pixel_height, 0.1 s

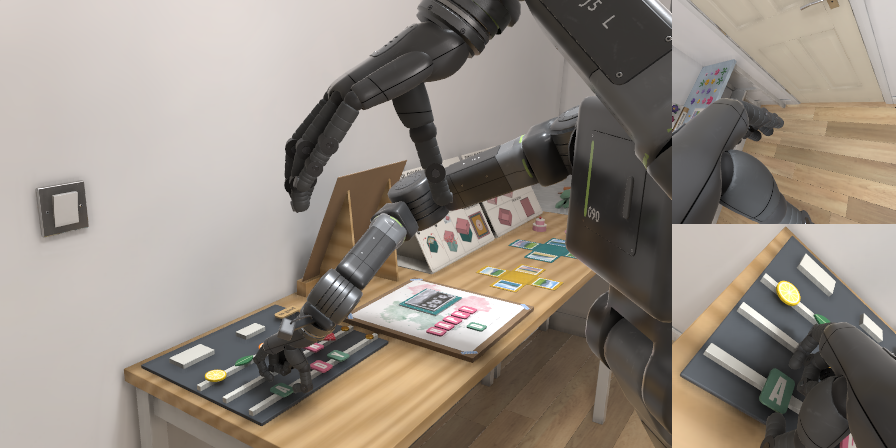R -93 586 1012, 1 100 -1, -80 1 59, 31, tips 16 15 107, 16 78 108, 6 43 74, -10 40 66, -21 39 60. L 30 114 515, 0 100 0, 100 0 5, 96, tips 15 12 123, 21 -106 124, 4 -106 125, -13 -107 122, -28 -104 102. Base. Camera 609, 0 27 96, 100 0 0

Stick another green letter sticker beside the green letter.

R283387023500500500501t500499500i500500500m500500500r500500500l500500500 L371191494 B500500500
